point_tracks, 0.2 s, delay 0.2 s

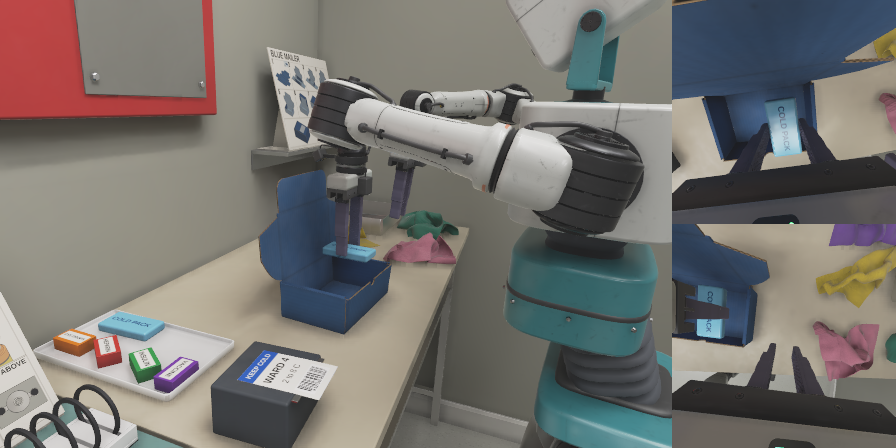R 153 -30 1085, -12 94 31, 47 -22 86, 30. L 27 49 979, -3 96 27, 46 -23 86, 54. Base. Camera 429, 3 -96 -27
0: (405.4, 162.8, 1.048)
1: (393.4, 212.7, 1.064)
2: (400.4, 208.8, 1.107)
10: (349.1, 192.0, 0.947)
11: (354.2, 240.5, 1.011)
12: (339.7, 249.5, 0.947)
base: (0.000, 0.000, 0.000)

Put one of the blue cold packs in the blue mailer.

0: (405.4, 162.8, 1.048)
1: (393.4, 212.7, 1.064)
2: (400.4, 208.7, 1.107)
10: (347.4, 226.1, 0.968)
11: (351.7, 272.1, 1.028)
12: (339.1, 281.7, 0.972)
